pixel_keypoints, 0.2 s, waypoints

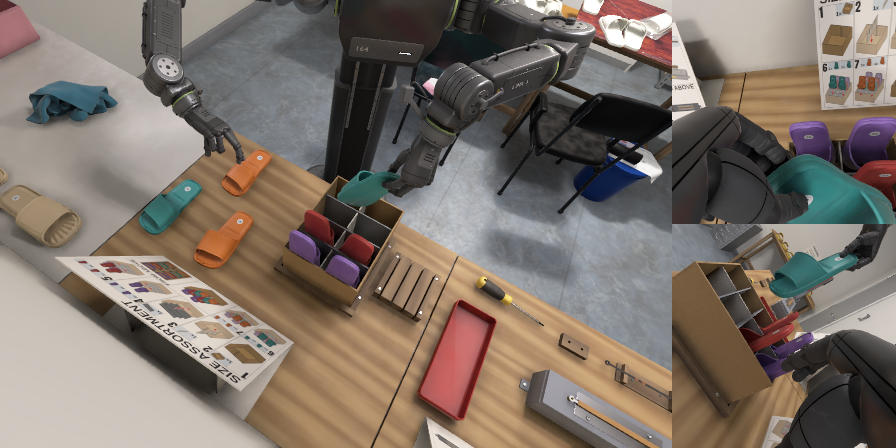R -266 -162 825, 4 80 60, 92 20 -34, 81, tips 13 -8 104, 20 87 105, 5 87 105, -8 34 55, -18 33 50. L 104 -87 680, -44 18 88, 10 -96 25, 7, tips 13 -30 104, 19 -50 105, 5 -50 105, -8 -35 48, -18 -35 43. Base. Camera 1690, 11 -51 -86

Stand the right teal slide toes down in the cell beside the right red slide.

R343344566341402564370418576t500500500i501500500m500499500r500500500l500500500 L580376507553421511551433509t502484495i499507498m500506498r500501501l500501500 B500500500
